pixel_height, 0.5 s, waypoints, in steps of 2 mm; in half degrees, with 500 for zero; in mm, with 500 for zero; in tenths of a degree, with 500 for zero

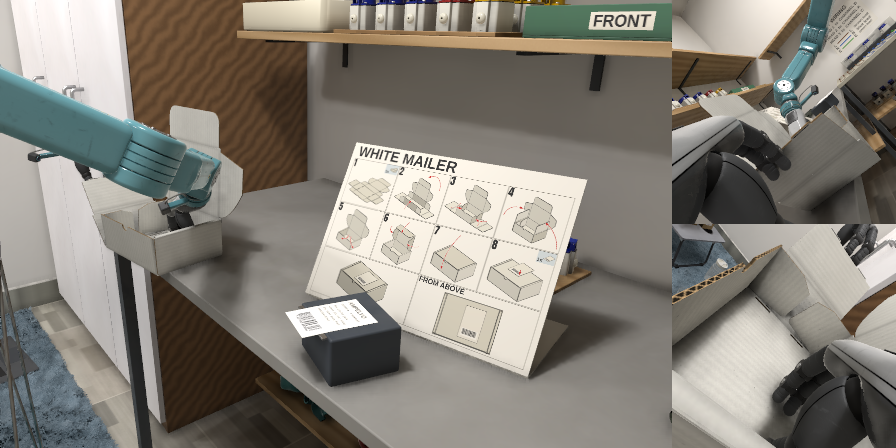R -318 450 1125, 9 99 11, -64 -3 77, 35, tips 14 21 125, 21 73 126, 4 69 125. L -558 367 1298, 48 82 -31, -68 57 46, 60, tips 16 -9 125, 21 -84 125, 4 -85 125. Base. Camera 1269, 1 33 94, 100 -2 0

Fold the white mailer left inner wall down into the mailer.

R187249405499500500506t503496501i500503500m500500500 L116181461494501492501t500501499i500500500m501500500 B500500500
